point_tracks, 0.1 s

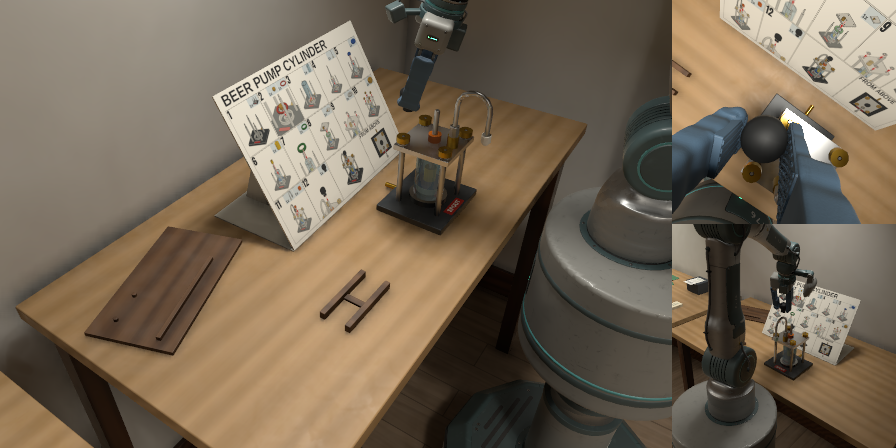R 130 -221 994, -23 73 65, 25 -60 76, 31. Base. Camera 695, 0 -78 -62
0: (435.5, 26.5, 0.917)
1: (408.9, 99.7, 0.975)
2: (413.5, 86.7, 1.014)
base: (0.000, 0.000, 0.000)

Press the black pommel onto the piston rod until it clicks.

0: (463.0, 19.3, 0.932)
1: (435.4, 90.1, 0.996)
2: (440.1, 80.2, 1.027)
